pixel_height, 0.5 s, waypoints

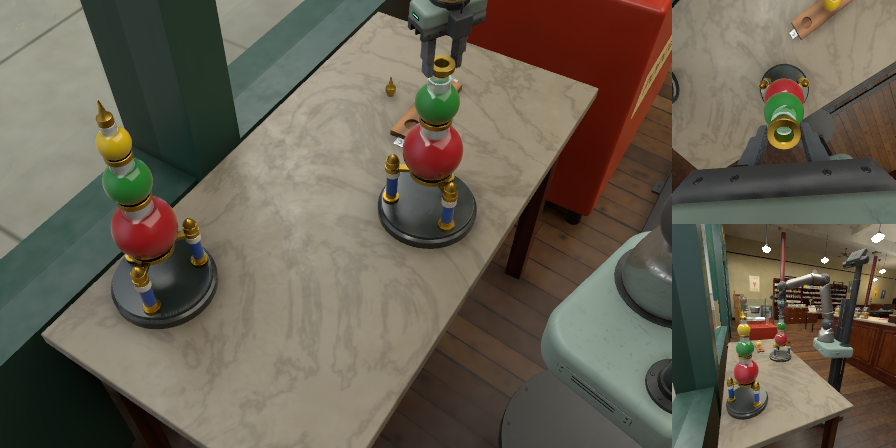R 151 722 932, 0 100 0, 90 0 45, 43. Base. Camera 1085, -2 77 64, 100 3 0

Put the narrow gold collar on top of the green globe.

R440069349500500500490 B500500500
